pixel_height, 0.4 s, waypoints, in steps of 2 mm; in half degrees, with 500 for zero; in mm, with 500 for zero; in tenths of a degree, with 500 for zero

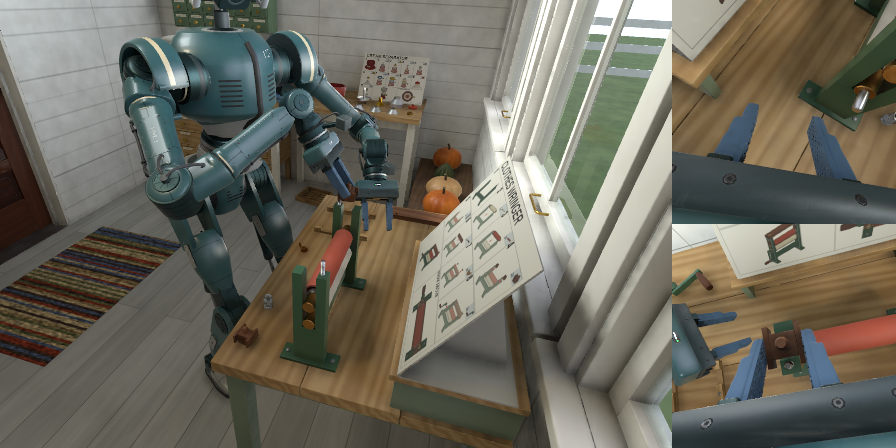R 40 380 792, 55 82 -16, -28 0 -96, 35. L 133 525 871, 5 77 -64, -100 1 -8, 51. Base. Camera 1360, 2 51 86, 100 -4 0

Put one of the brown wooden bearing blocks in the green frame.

R345197478499499500466 L377225418 B500500500
